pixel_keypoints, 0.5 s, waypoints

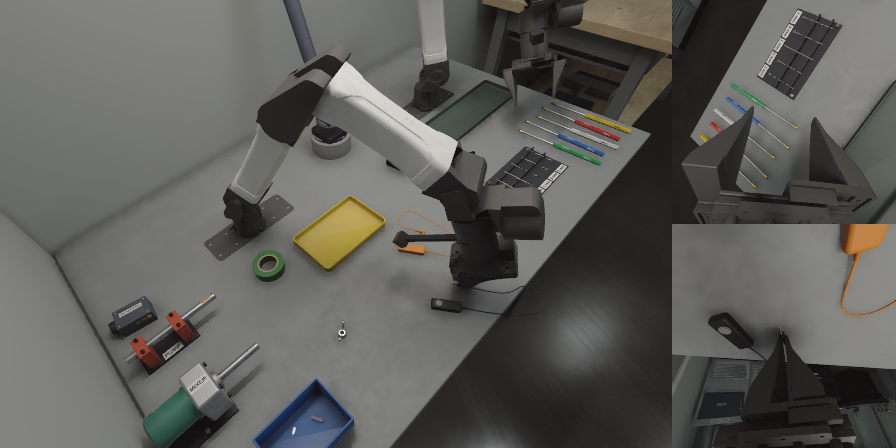R 232 107 689, 42 65 63, 27 -76 59, 5. L 453 -290 874, 15 97 20, -83 1 56, 75. Camera 626, -7 -64 -77

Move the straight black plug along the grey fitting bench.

R623498471640571475640556471
